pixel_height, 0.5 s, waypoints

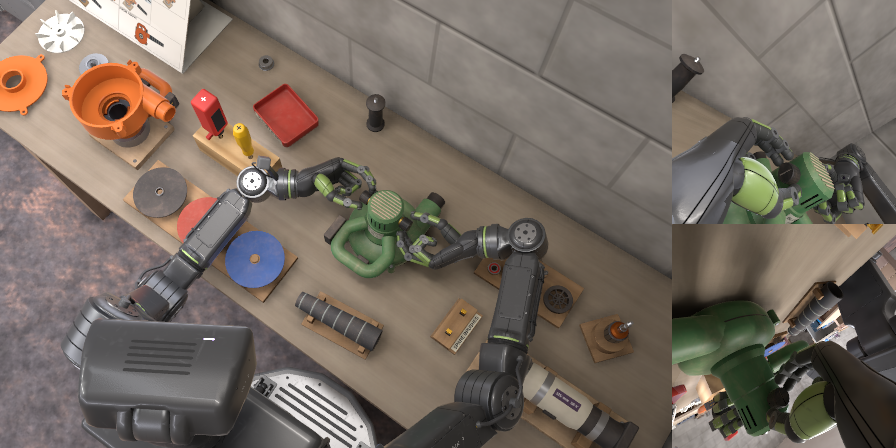R 84 1219 455, -79 0 61, -51 53 -67, 29, tips 15 25 124, 23 69 125, 7 68 126, -10 41 66, -21 39 60. L -6 1218 523, 79 0 -61, -61 0 -79, 29, tips 15 -25 124, 24 -69 125, 6 -70 125, -10 -41 66, -22 -39 60. Base. Camera 1363, -5 93 36, 100 5 0

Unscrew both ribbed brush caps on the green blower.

R410226144507500494489t500504500i500495500m500494500r500500499l500500500 L363195145492501507488t500496500i500507500m501508501r500500499l500500500 B500500500
